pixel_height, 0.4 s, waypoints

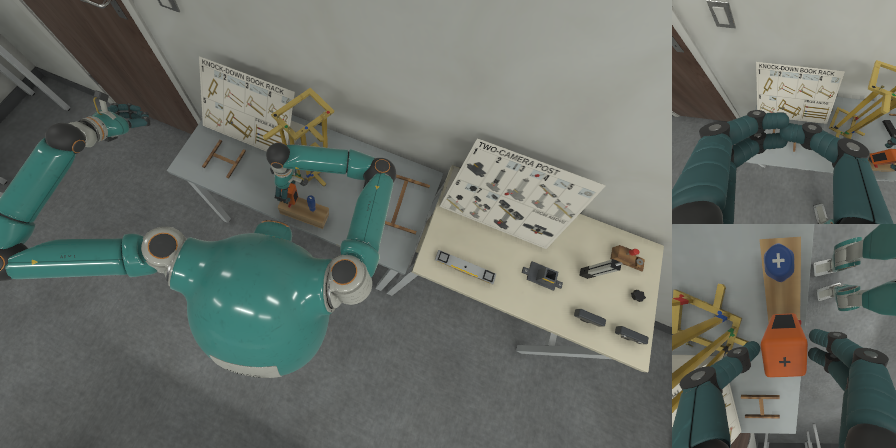R -159 1090 514, 1 100 0, -35 1 -94, 54, tips 0 -36 145, 12 35 146, -12 35 146. L -548 799 617, 28 58 77, 94 0 -34, 0, tips 0 5 129, 12 -4 130, -12 -3 130. Base. Camera 1295, 1 94 33, 100 -1 0

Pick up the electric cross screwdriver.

R290195152500500500504t500498500i500502500m500502500 L141111496500500500501t500500500i500500499m500500501 B500500500
